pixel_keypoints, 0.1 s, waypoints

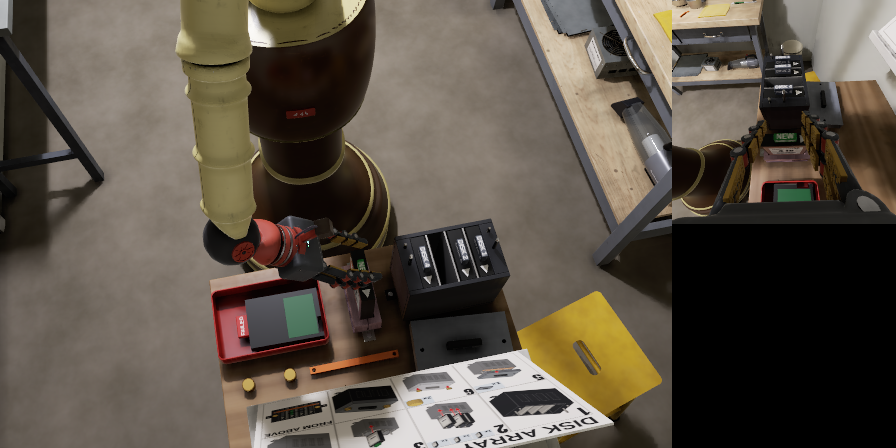R 44 64 1115, 70 16 69, 20 89 -42, 58. Base. Camera 1260, -2 -43 -90

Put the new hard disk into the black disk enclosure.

R472541506518525505527585505 B500499500
